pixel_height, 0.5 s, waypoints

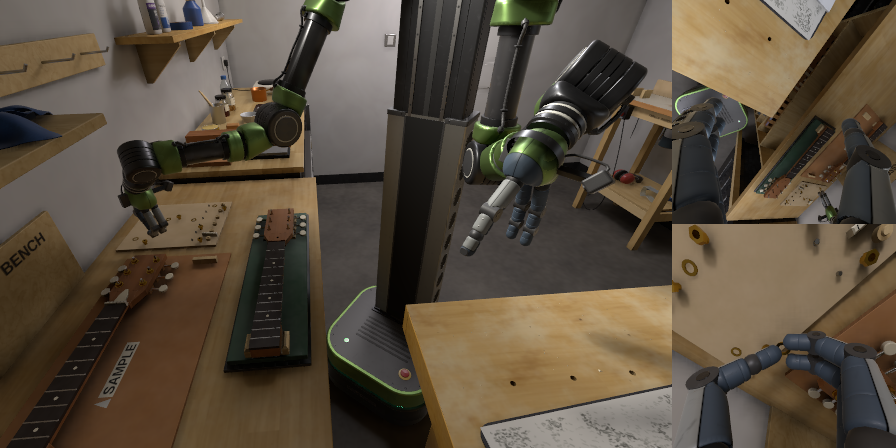R -505 508 732, -2 100 1, 80 3 -60, 2, tips 0 -11 129, 12 8 131, -12 8 131. L 225 283 378, -24 96 -17, -78 -29 -56, 126, tips 0 75 145, 12 -74 147, -12 -74 147. Base. Camera 557, -1 56 83, 100 2 0

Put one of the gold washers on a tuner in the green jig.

R222218084492487486498t500502499i500499499m500500499 L497238274 B500500500
